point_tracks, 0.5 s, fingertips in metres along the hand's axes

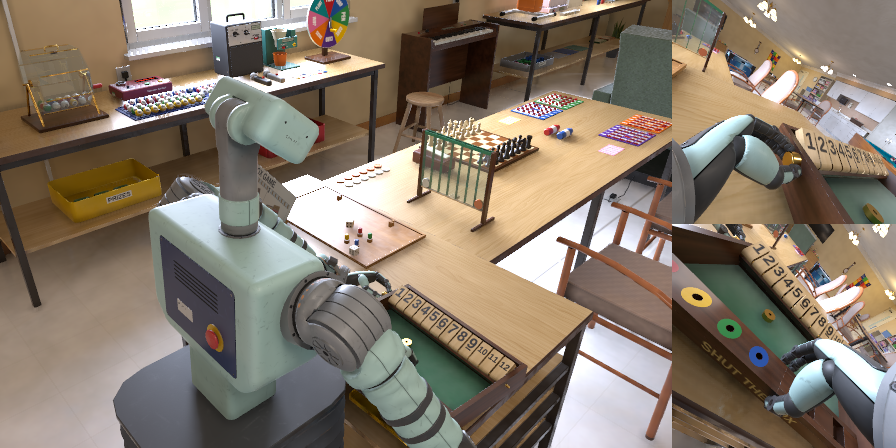R 137 345 1291, -1 87 50, 82 -28 50, 38, tips 10 16 104, 21 66 106, 4 67 106. L 131 190 1533, 59 58 -56, -80 30 -52, 14, tips 13 -24 104, 20 -51 105, 5 -51 105. Base. Camera 973, 1 -87 -50
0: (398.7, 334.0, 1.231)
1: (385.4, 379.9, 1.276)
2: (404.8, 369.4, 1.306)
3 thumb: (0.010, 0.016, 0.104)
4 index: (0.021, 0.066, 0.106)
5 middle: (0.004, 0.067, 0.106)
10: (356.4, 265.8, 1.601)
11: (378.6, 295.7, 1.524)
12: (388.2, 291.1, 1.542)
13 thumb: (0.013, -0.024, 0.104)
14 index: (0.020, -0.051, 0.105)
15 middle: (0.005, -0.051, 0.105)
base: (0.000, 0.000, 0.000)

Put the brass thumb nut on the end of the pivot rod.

0: (398.6, 324.8, 1.223)
1: (382.2, 372.7, 1.264)
2: (408.0, 359.8, 1.300)
3 thumb: (0.012, 0.007, 0.104)
4 index: (0.020, 0.074, 0.105)
5 middle: (0.005, 0.075, 0.105)
10: (356.5, 265.9, 1.600)
11: (380.8, 294.9, 1.527)
12: (386.4, 292.2, 1.538)
13 thumb: (0.013, -0.043, 0.098)
14 index: (0.018, -0.043, 0.102)
15 middle: (0.005, -0.044, 0.102)
